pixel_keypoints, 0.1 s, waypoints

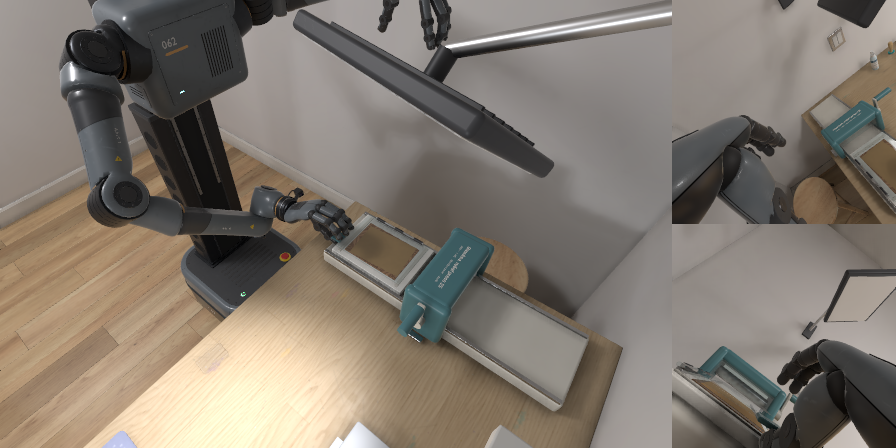R 9 22 919, 72 69 2, 41 -39 -83, 55, tips 17 11 124, 27 82 125, 6 83 125, -16 83 121. L 141 -374 746, 2 67 74, -77 -46 43, 96, tips 17 13 122, 29 -106 123, 6 -107 125, -18 -107 121. Camera 790, -2 -67 -74

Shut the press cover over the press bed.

R467464506497523503508507510t500502499i500500500m500499501r500499501 L579122500
